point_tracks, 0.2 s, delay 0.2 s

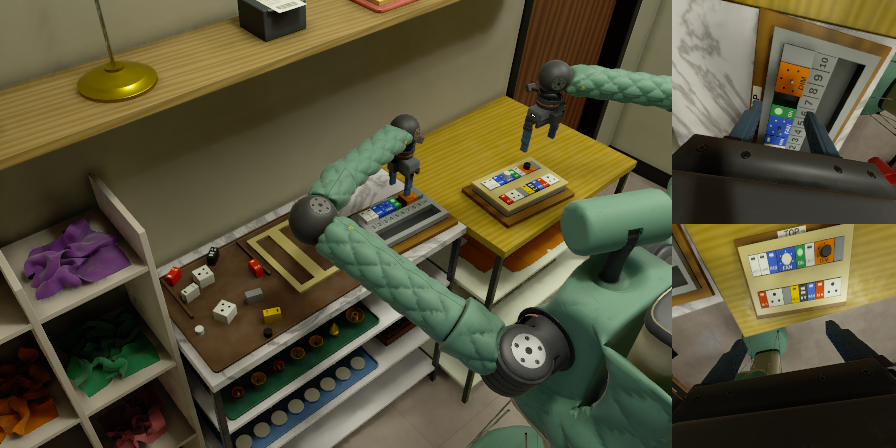R 595 -245 1813, 0 75 66, 81 -39 44, 110. L 198 -116 1907, 0 74 67, 59 54 -60, 59. Base. Camera 2130, 0 -75 -67
0: (546.5, 104.0, 1.733)
1: (522.2, 147.1, 1.784)
2: (551.8, 132.6, 1.841)
10: (401.6, 153.6, 1.827)
11: (407.2, 191.9, 1.883)
12: (390.8, 179.1, 1.931)
base: (0.000, 0.000, 0.000)

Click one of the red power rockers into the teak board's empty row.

0: (546.1, 104.0, 1.733)
1: (521.9, 147.2, 1.785)
2: (551.4, 132.6, 1.841)
10: (367.8, 166.4, 1.778)
11: (374.6, 205.3, 1.834)
12: (358.5, 192.0, 1.882)
base: (0.000, 0.000, -0.001)
